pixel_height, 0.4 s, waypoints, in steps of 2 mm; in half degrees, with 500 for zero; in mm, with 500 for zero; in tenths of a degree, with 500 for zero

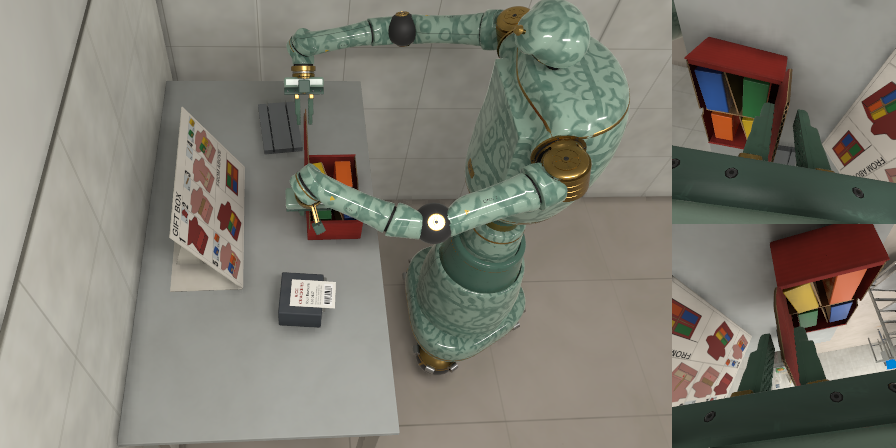R -18 1319 1255, 5 71 -70, 100 -1 7, 22. L 1 1308 931, -1 95 33, -100 1 -7, 22. Base. Camera 2352, 5 83 56, 100 -5 0

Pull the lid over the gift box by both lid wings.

R304120516500500500498 L307209522501500501496
